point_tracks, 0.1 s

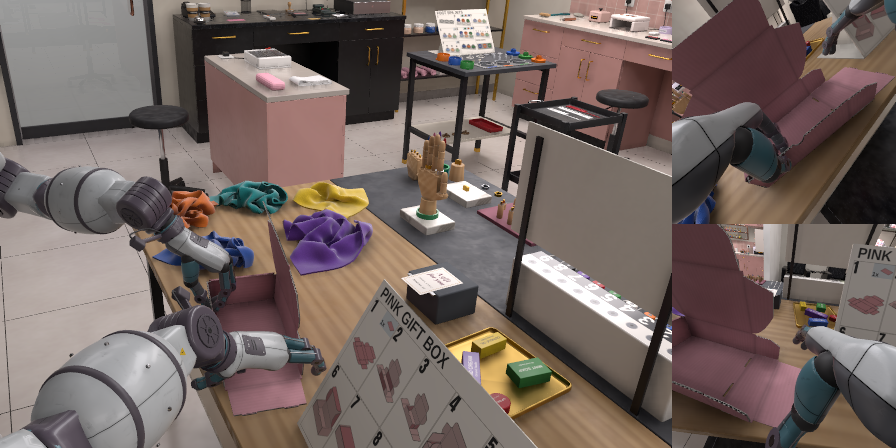R -139 272 1118, -12 62 77, 96 -12 25, 119, tips 21 -45 130, 30 160 130, 6 160 131. L -267 166 1328, -2 90 44, -100 2 -9, 0, tips 22 -52 152, 30 -70 152, 6 -66 153. Base. Camera 794, 3 -90 -44
0: (259.0, 343.6, 1.026)
1: (217.8, 383.0, 1.101)
2: (295.0, 368.5, 1.136)
3: (0.021, -0.045, 0.130)
4: (0.030, 0.160, 0.130)
5: (0.006, 0.160, 0.131)
10: (205.0, 251.8, 1.275)
11: (204.0, 301.6, 1.327)
12: (213.6, 301.3, 1.329)
13: (0.022, -0.052, 0.152)
14: (0.030, -0.070, 0.152)
15: (0.006, -0.066, 0.153)
base: (0.000, 0.000, 0.000)

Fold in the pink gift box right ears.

0: (269.4, 348.0, 1.060)
1: (226.9, 387.7, 1.130)
2: (300.5, 370.1, 1.174)
4: (0.030, 0.160, 0.131)
5: (0.006, 0.160, 0.132)
10: (207.2, 257.1, 1.282)
11: (205.5, 306.4, 1.334)
12: (215.0, 306.3, 1.335)
13: (0.026, -0.085, 0.136)
14: (0.029, -0.053, 0.145)
15: (0.007, -0.056, 0.149)
